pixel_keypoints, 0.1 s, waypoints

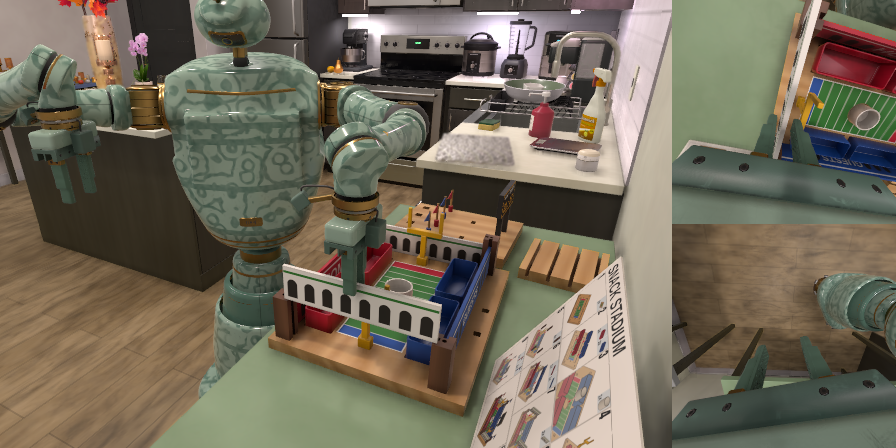R -476 -60 853, 1 91 41, 20 -40 89, 46. L 29 93 731, 0 91 41, 45 -37 81, 21. Base. Camera 566, 0 -91 -41

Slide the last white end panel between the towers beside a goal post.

R228354500232459499256441499 L518484500519582489514591512 B500500500
